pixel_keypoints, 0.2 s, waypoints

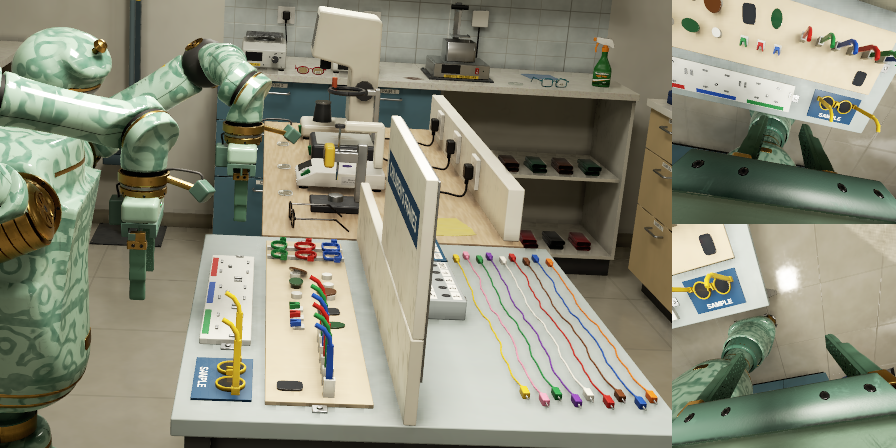R -271 73 1566, -6 96 28, 6 28 -96, 110. L -164 -24 1918, -6 96 28, 6 28 -96, 44. Base. Camera 751, 6 -96 -28

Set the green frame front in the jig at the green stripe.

R308453500311555500302600500 L414366530411472531411458528 B500500500
